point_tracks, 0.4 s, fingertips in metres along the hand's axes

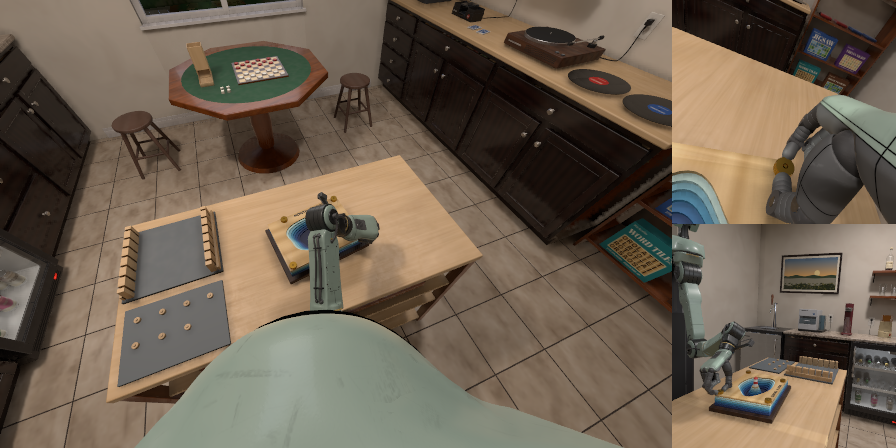R 83 39 884, 0 39 92, 98 -16 6, 9, tips 22 36 129, 24 75 131, 8 54 75, -13 51 67. Base. Camera 796, 0 -59 -81
0: (362.2, 220.4, 0.773)
1: (354.8, 234.8, 0.883)
2: (363.0, 233.5, 0.885)
3 thumb: (0.022, 0.036, 0.129)
4 index: (0.024, 0.075, 0.131)
5 middle: (0.008, 0.054, 0.075)
6 ring: (-0.013, 0.051, 0.067)
base: (0.000, 0.000, 0.000)

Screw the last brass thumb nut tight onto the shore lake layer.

0: (363.6, 218.3, 0.773)
1: (354.4, 235.1, 0.878)
2: (363.0, 231.7, 0.885)
3 thumb: (0.022, 0.032, 0.129)
4 index: (0.024, 0.078, 0.130)
6 ring: (-0.013, 0.050, 0.068)
